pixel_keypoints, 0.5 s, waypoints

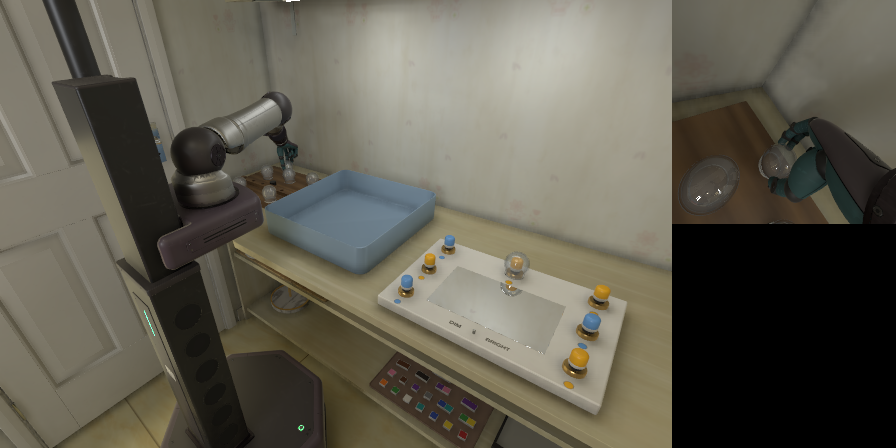R -222 -265 1614, 5 87 49, 25 -49 83, 48, tips 15 16 124, 24 78 125, 7 79 125, -10 40 60, -21 40 54. Base. Camera 606, -5 -87 -49

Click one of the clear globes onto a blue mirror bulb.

R446355480447399484452393477t502532492i498483497m500483496r499502496l500502496 B500500500
